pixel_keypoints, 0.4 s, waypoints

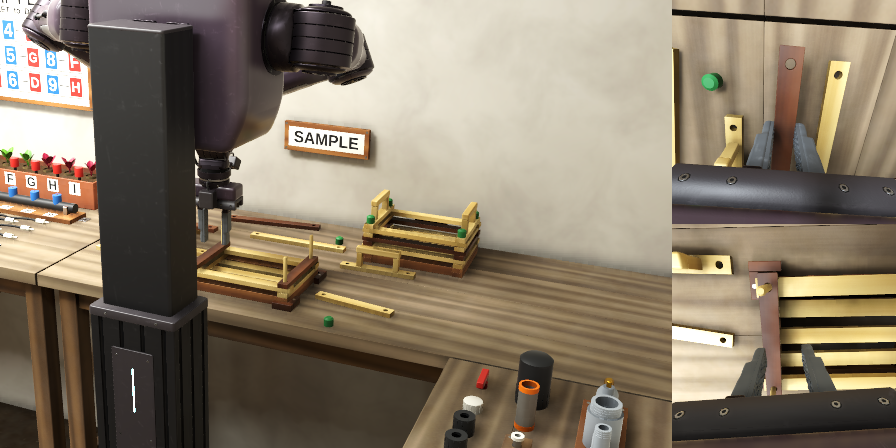R -257 28 1839, -4 94 33, 96 12 -25, 38. L -425 -19 2075, -4 94 33, 37 -30 88, 21. Base. Camera 1535, 4 -94 -33

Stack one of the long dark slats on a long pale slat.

R424419469409503463440502476 L332373457335446454331450462 B500500500
